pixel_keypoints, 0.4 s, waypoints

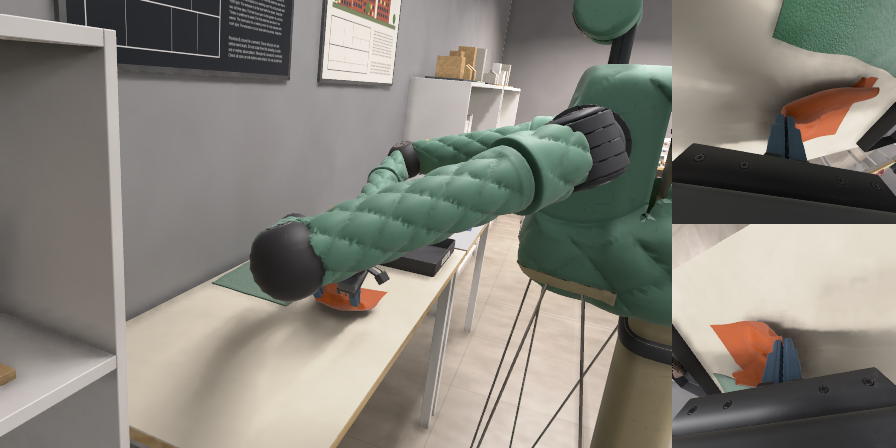R 50 200 1336, 6 77 64, -40 61 -69, 2. L -48 181 1366, 25 79 56, 36 -61 70, 2. Base. Camera 618, 8 -96 -28

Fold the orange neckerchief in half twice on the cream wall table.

R510590482514631485512637489 L462574483477618485475624490 B500500500
